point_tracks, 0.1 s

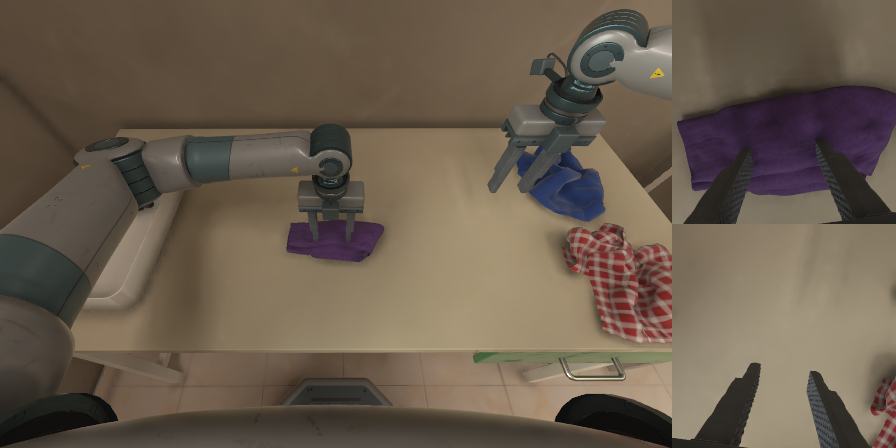R 349 -79 589, 0 57 82, 100 0 0, 50. L -9 26 701, 0 57 82, 100 2 -1, 66. Base. Head 0 55. Camera 1423, 0 -57 -82
0: (542.8, 135.3, 0.490)
1: (490.6, 183.9, 0.589)
2: (525.4, 184.0, 0.589)
10: (330.4, 202.5, 0.602)
11: (349.0, 234.3, 0.701)
12: (313.2, 233.6, 0.702)
base: (0.000, 0.000, 0.000)
head: (0.001, 0.959)

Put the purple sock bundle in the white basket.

0: (542.8, 135.4, 0.490)
1: (490.6, 183.9, 0.589)
2: (525.4, 184.0, 0.589)
10: (330.4, 204.0, 0.606)
11: (348.9, 235.4, 0.705)
12: (313.2, 234.7, 0.706)
head: (0.004, 0.958)
